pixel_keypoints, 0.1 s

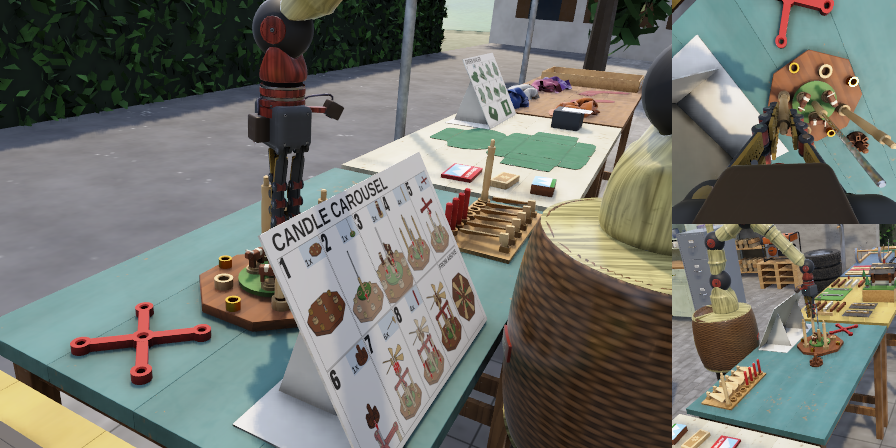R -83 -6 875, -5 93 37, -49 -35 80, 15. Base. Camera 500, 5 -93 -38

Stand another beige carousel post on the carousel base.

R446385503448502510442495496 B500500500
